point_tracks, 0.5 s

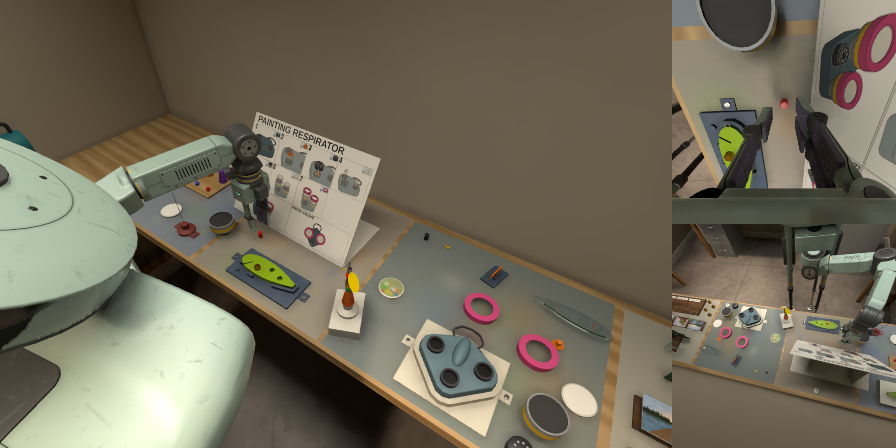R -217 -8 988, -1 74 68, 60 -53 59, 29. Base. Camera 1568, 1 -74 -68
0: (250.0, 185.0, 0.907)
1: (250.1, 224.8, 0.974)
2: (263.1, 215.4, 1.003)
base: (0.000, 0.000, 0.000)

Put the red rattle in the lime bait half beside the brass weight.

0: (250.8, 188.3, 0.915)
1: (250.9, 227.5, 0.981)
2: (263.8, 218.1, 1.010)
